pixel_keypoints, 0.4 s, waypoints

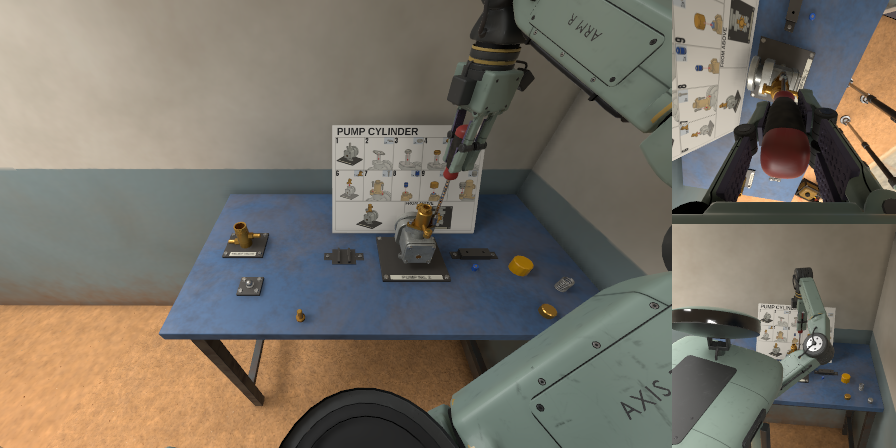R 228 -126 470, 0 73 68, 26 66 -71, 27. Base. Camera 533, 0 -73 -69

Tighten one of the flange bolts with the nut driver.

R644295501623394490615405514 B500500500
